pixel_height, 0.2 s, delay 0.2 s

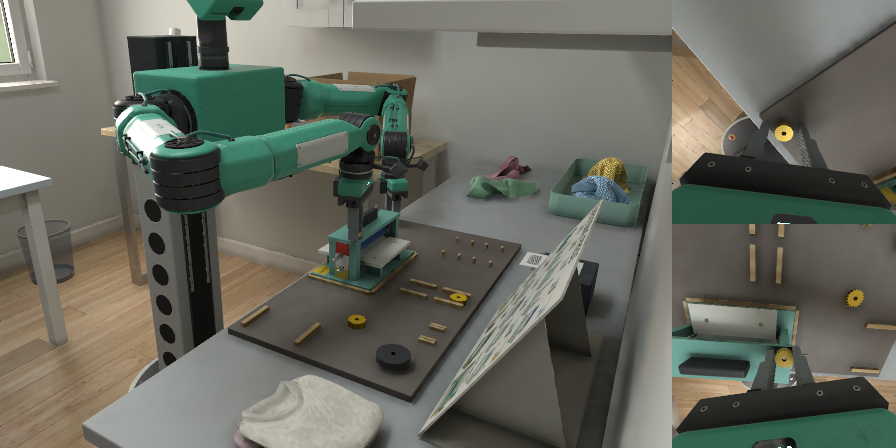R 43 410 1033, 0 100 0, -28 0 -96, 25. L 161 517 1414, 0 100 0, 24 0 -97, 42. Base. Camera 546, 0 36 93, 100 -1 0

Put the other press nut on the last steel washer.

R354231137500500500475 L391218026 B500500500
